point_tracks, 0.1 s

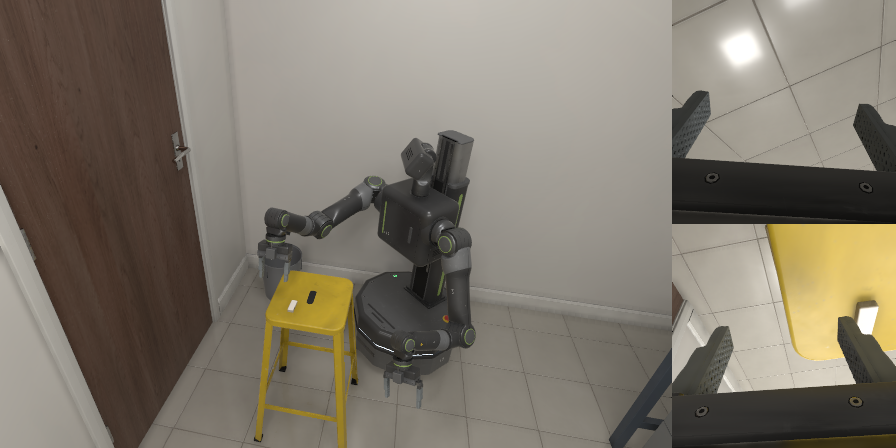R -218 182 1451, -9 96 26, 97 15 -21, 80. L 232 608 1443, 2 99 14, 81 6 -58, 110. Camera 1660, 4 -85 -53
0: (274.5, 242.4, 1.419)
1: (259.6, 272.5, 1.461)
2: (286.2, 277.4, 1.440)
10: (401.8, 365.1, 1.427)
11: (419.1, 403.6, 1.405)
12: (385.3, 392.0, 1.481)

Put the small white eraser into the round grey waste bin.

0: (284.9, 245.7, 1.384)
1: (268.9, 276.2, 1.426)
2: (296.6, 281.3, 1.407)
10: (401.8, 365.1, 1.427)
11: (419.1, 403.6, 1.406)
12: (385.2, 392.0, 1.481)
